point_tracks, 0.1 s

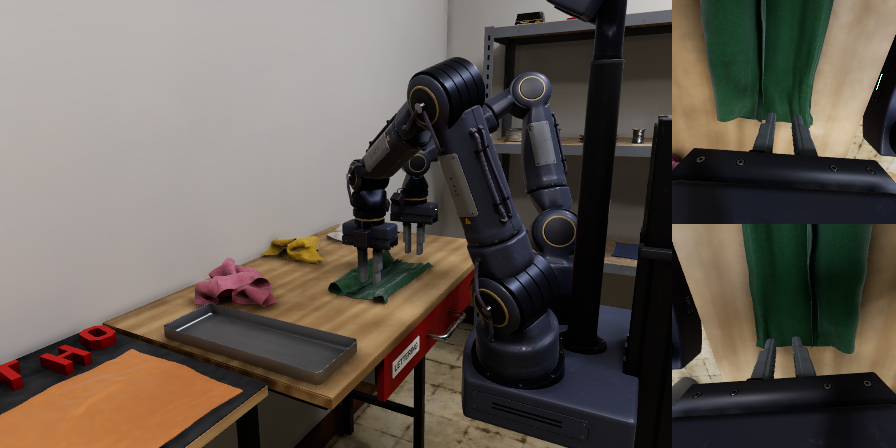R 199 64 1278, 3 97 23, -86 -9 51, 21. L 75 115 1087, 3 97 23, 86 10 -50, 20. Base. Camera 1219, -3 -97 -24
0: (413.1, 201.8, 1.250)
1: (420.4, 248.8, 1.268)
2: (405.5, 246.9, 1.288)
10: (368.6, 222.4, 1.059)
11: (377.7, 277.4, 1.077)
12: (361.1, 274.6, 1.097)
base: (0.000, 0.000, 0.000)

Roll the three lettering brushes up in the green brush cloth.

0: (420.6, 203.5, 1.233)
1: (428.5, 251.2, 1.250)
2: (412.2, 249.2, 1.272)
10: (378.8, 223.4, 1.054)
11: (388.4, 278.7, 1.071)
12: (370.3, 275.7, 1.093)
